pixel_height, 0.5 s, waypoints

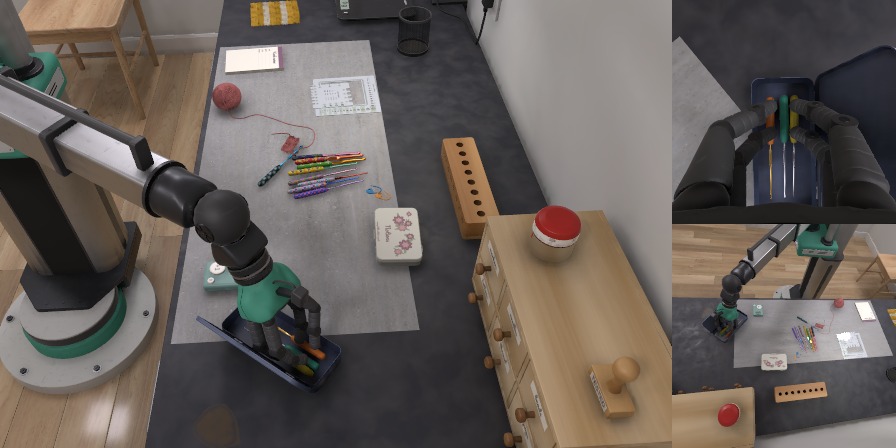R -76 765 456, 36 90 -26, -58 -1 -82, 13, tips 18 -15 146, 18 15 147, -18 15 146, -18 -16 147. Camera 801, -2 73 68, 100 3 0

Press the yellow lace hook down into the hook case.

R296331078499500499499t500500500i500501500m500502501r500500500
